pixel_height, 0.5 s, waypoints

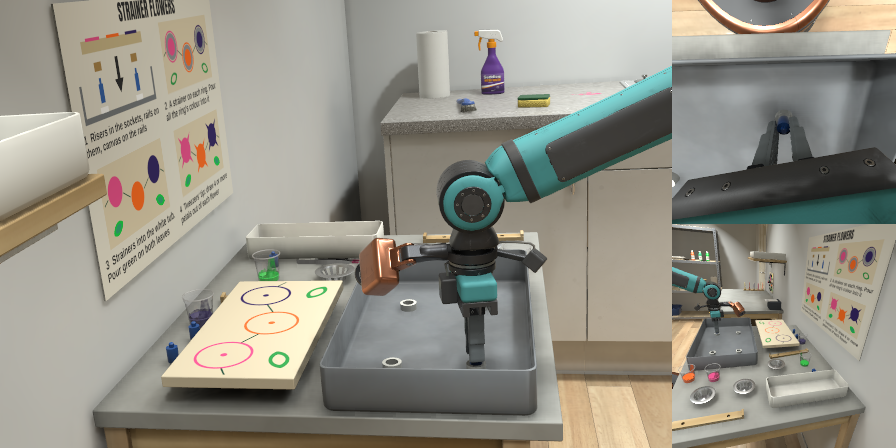R 153 514 1045, 0 100 0, 1 0 -100, 17. Camera 550, -2 29 96, 100 8 0

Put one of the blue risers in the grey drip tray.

R474352030501500501516
